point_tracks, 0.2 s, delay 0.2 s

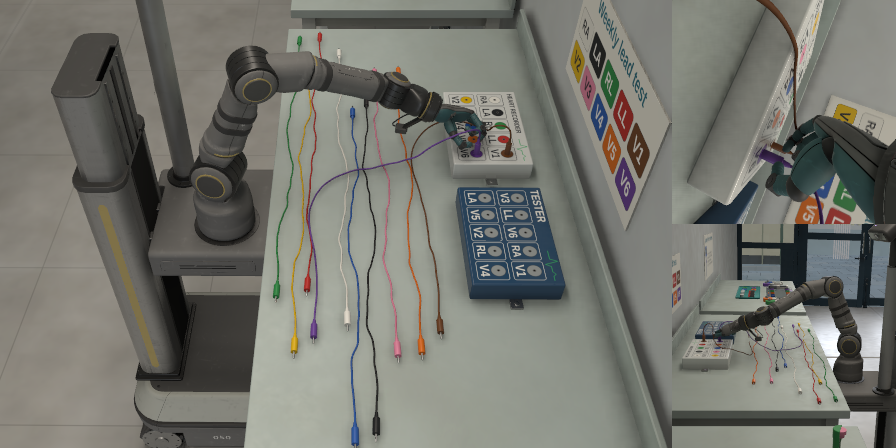R 303 -170 1546, 55 83 -11, 79 -47 39, 9, tips 15 24 91, 14 55 91, 5 36 60. Base. Camera 1917, -1 -69 -72
0: (444.8, 98.2, 1.559)
1: (471.7, 146.5, 1.540)
2: (481.3, 140.8, 1.551)
3: (0.015, 0.024, 0.091)
4: (0.014, 0.055, 0.091)
5: (0.005, 0.036, 0.060)
base: (0.000, 0.000, 0.000)

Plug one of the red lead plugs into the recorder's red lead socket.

0: (421.3, 59.9, 1.571)
1: (442.6, 111.3, 1.569)
2: (453.3, 105.5, 1.579)
3: (0.015, 0.023, 0.091)
5: (0.005, 0.037, 0.062)
